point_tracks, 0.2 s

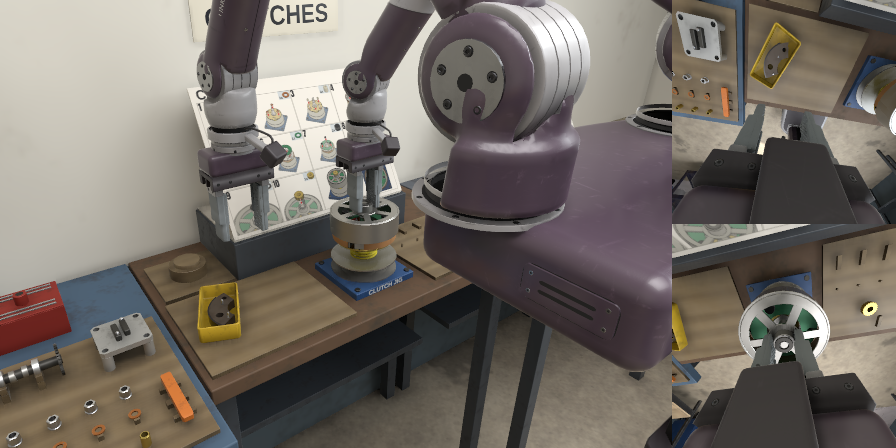R 53 -41 929, 1 90 44, 82 -26 51, 30. L -142 2 755, 1 90 44, 82 -26 52, 52. Base. Camera 532, -1 -90 -44
0: (364.3, 138.2, 0.876)
1: (352.7, 204.1, 0.916)
2: (373.8, 197.7, 0.942)
10: (233.8, 148.1, 0.703)
11: (262.6, 218.6, 0.774)
12: (218.8, 231.0, 0.736)
base: (0.000, 0.000, 0.000)

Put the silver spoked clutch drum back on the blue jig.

0: (364.1, 141.5, 0.878)
1: (358.8, 205.1, 0.926)
2: (367.4, 202.5, 0.937)
10: (233.8, 148.1, 0.703)
11: (262.5, 218.7, 0.774)
12: (218.8, 231.0, 0.737)
